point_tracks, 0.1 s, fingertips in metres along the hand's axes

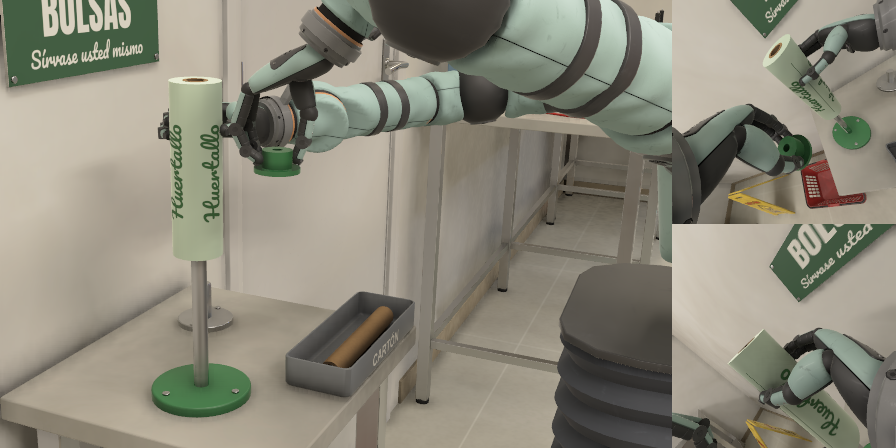R -156 -108 999, -20 28 -94, -98 -8 19, 52, tips 12 6 105, 18 70 105, 3 70 105. L -61 -73 913, -2 96 29, 100 4 -4, 26, tips 13 -19 105, 18 -57 106, 3 -57 105. Base. Camera 519, 2 -96 -29
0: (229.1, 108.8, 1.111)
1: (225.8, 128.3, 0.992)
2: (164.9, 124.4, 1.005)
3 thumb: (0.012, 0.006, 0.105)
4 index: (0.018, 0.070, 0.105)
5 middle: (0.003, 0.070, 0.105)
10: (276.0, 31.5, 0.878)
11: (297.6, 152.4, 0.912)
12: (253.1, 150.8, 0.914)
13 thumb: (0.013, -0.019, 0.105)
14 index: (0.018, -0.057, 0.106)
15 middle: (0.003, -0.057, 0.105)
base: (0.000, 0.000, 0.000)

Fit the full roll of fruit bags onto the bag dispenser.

0: (229.3, 144.9, 1.125)
1: (219.6, 167.0, 1.007)
2: (172.1, 163.7, 1.018)
3 thumb: (0.015, 0.027, 0.103)
4 index: (0.018, 0.057, 0.103)
5 middle: (0.003, 0.062, 0.104)
10: (276.3, 31.3, 0.878)
11: (290.7, 151.9, 0.912)
12: (260.6, 150.8, 0.913)
13 thumb: (0.013, -0.026, 0.104)
14 index: (0.017, -0.051, 0.104)
15 middle: (0.004, -0.055, 0.104)
